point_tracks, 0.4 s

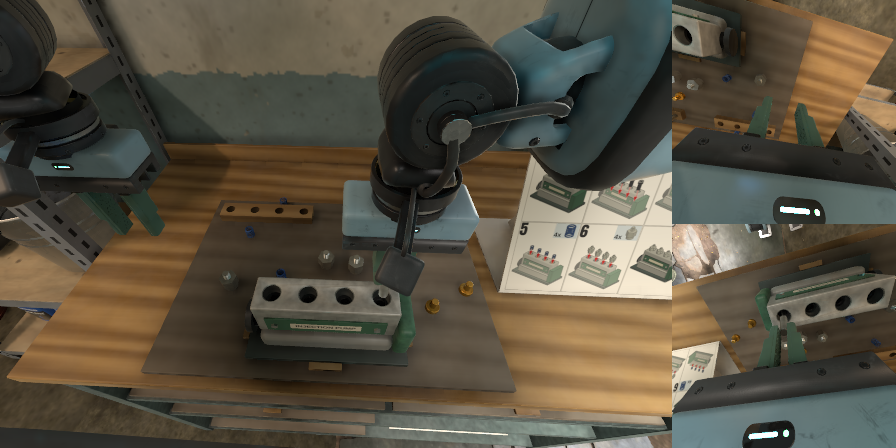R 62 58 327, 0 67 74, -100 -4 3, 11. L -253 0 353, 0 67 74, -100 -3 3, 33. Base. Head 3 48. Camera 472, 0 -67 -74
0: (407.3, 197.4, 0.238)
1: (400.1, 272.7, 0.327)
2: (374.2, 271.6, 0.328)
10: (69.2, 138.8, 0.264)
11: (116.4, 222.2, 0.354)
12: (156.9, 223.6, 0.352)
base: (0.000, 0.000, 0.000)
head: (0.056, 0.839)

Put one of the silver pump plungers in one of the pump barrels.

0: (403.3, 207.9, 0.249)
1: (393.0, 277.8, 0.338)
2: (376.6, 277.1, 0.338)
10: (69.5, 138.9, 0.264)
11: (116.7, 222.3, 0.354)
12: (157.1, 223.6, 0.352)
